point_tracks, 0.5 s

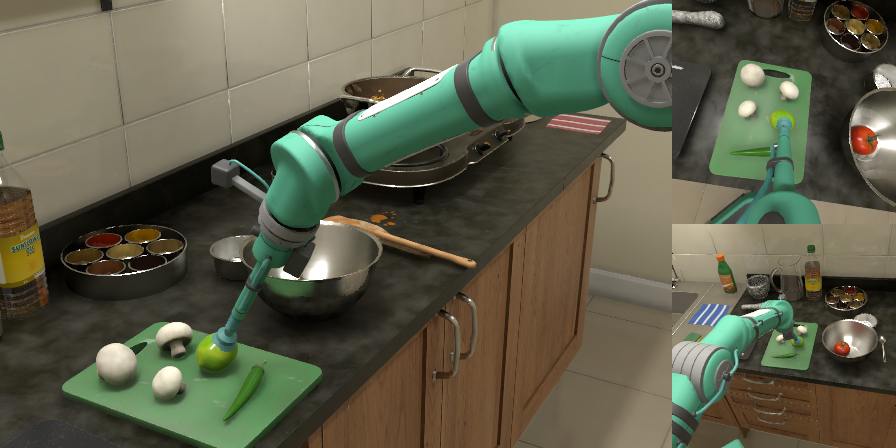R -144 151 1108, -40 70 59, 22 -55 81, 0. Camera 1448, -2 -92 -39
0: (255.8, 278.3, 1.038)
1: (220.5, 345.6, 1.100)
2: (225.6, 335.4, 1.116)

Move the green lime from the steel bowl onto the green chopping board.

0: (254.8, 279.0, 1.039)
1: (214.5, 356.7, 1.085)
2: (229.7, 326.0, 1.134)
